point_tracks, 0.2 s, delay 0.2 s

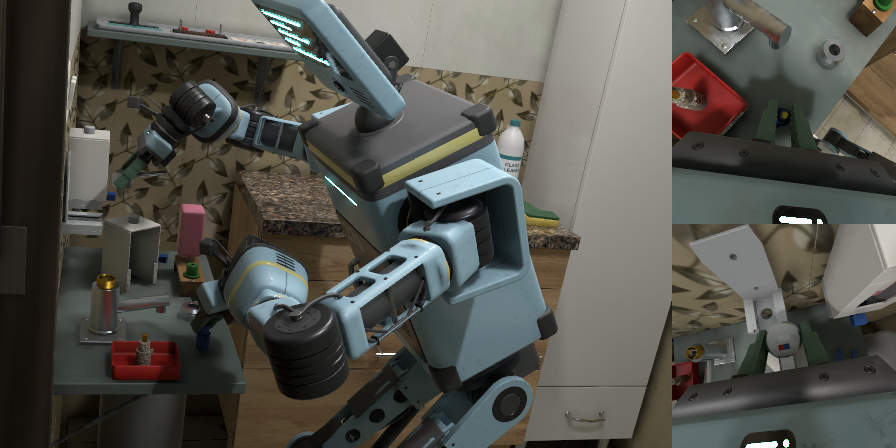R -432 -91 1621, -70 71 6, -26 -33 91, 41. L -235 176 1433, -54 56 63, 70 -12 70, 17. Base. Camera 1441, 14 -94 -30
0: (161.2, 134.9, 1.614)
1: (120.2, 182.0, 1.594)
2: (119.7, 173.7, 1.649)
10: (233.6, 287.8, 1.357)
11: (211.2, 319.8, 1.446)
12: (194.0, 324.2, 1.420)
base: (0.000, 0.000, 0.000)

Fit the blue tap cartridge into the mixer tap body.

0: (161.3, 134.9, 1.615)
1: (120.3, 181.2, 1.598)
2: (119.9, 174.2, 1.645)
10: (227.4, 252.1, 1.350)
11: (195.4, 288.5, 1.425)
12: (187.2, 291.2, 1.409)
